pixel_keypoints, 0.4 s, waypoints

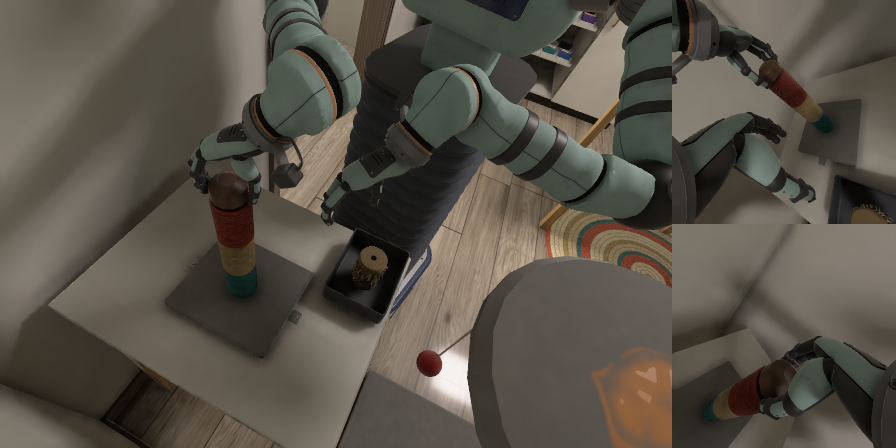R -144 -45 468, -16 60 78, -96 -27 2, 52, tips 13 8 105, 18 72 105, 3 72 105. L 24 -26 530, -15 59 79, 88 -29 38, 72, tips 13 4 104, 18 -81 105, 3 -81 105. Base. Camera 672, 15 -59 -79

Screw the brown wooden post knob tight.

R387336511418434546366462466t500498500i500501500m500501500 L531382501540459502486485499t500500500i500500500m500500500 B500500500
